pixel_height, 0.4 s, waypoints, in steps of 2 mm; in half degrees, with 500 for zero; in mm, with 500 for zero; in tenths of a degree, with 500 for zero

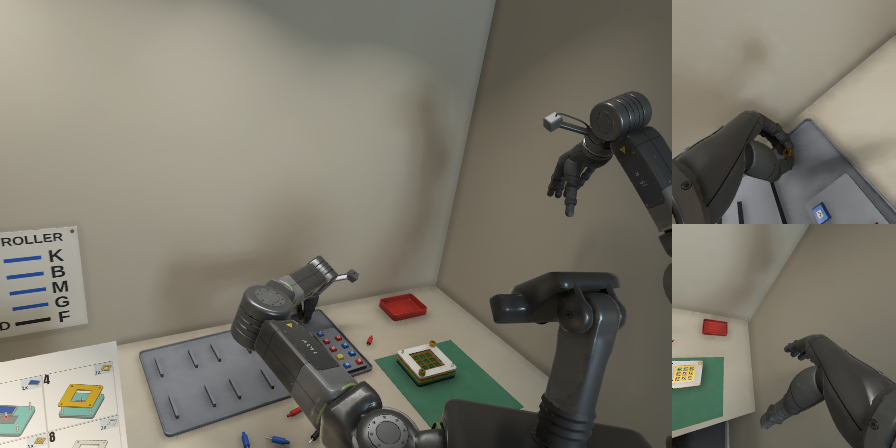R 499 305 945, 0 100 0, 14 0 99, 96, tips 15 -12 123, 21 106 124, 4 106 125, -13 107 122, -28 104 102. L -7 778 1146, 0 100 0, 37 0 -93, 7, tips 14 -35 124, 24 -58 126, 6 -57 125, -10 -41 58, -21 -40 52. Base. Camera 1599, 4 39 92, 99 -10 0

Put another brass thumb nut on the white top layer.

R561200647 L307309423500498500493t501491497i499506498m500504498r500499499l500499499 B500500500
